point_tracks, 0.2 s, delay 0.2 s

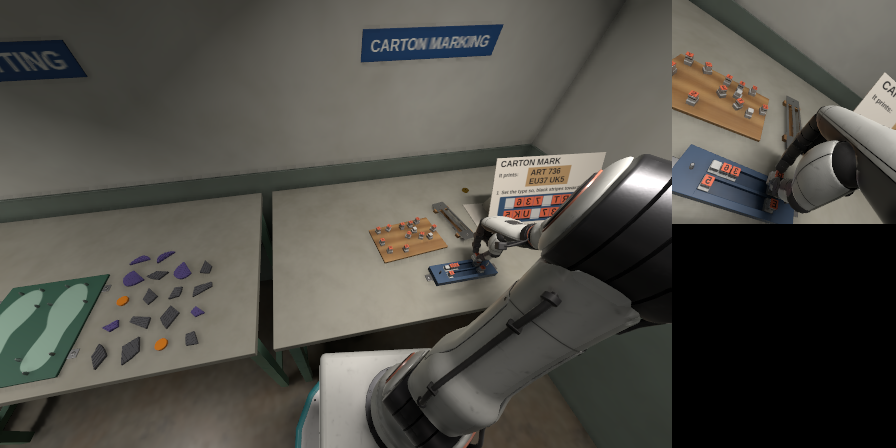R 472 95 782, 0 66 75, -2 -75 66, 0, tips 21 51 176, 23 80 178, 9 64 89, -15 61 79, -31 60 72. Base. Camera 729, 0 -67 -74
0: (496.4, 228.4, 0.692)
1: (479.2, 254.4, 0.775)
2: (476.7, 249.3, 0.789)
3: (0.021, 0.051, 0.176)
4: (0.023, 0.080, 0.178)
5: (0.009, 0.064, 0.089)
6: (-0.015, 0.061, 0.079)
7: (-0.031, 0.060, 0.072)
base: (0.000, 0.000, 0.000)

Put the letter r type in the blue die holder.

0: (497.4, 230.2, 0.696)
1: (480.1, 255.9, 0.779)
2: (477.0, 250.9, 0.793)
3: (0.022, 0.059, 0.174)
4: (0.024, 0.072, 0.174)
6: (-0.015, 0.062, 0.079)
7: (-0.030, 0.059, 0.073)
